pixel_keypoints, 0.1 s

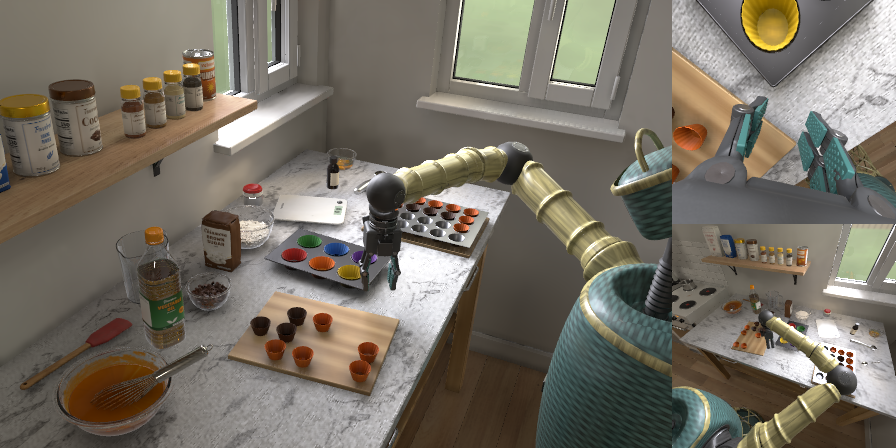R 101 132 1497, -4 88 48, 99 -2 11, 52. Base. Camera 913, 4 -88 -48

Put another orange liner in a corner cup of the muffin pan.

R543537461523604461554603462 B500500500
